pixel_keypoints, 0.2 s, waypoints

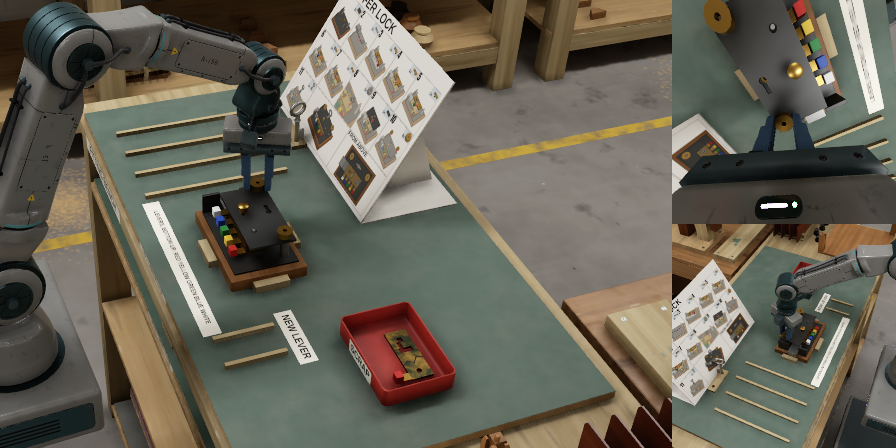R -134 -72 1917, -5 78 62, -100 -5 -2, 24. Base. Camera 2104, 6 -79 -61

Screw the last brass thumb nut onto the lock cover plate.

R423349500431442497413431504 B500500500
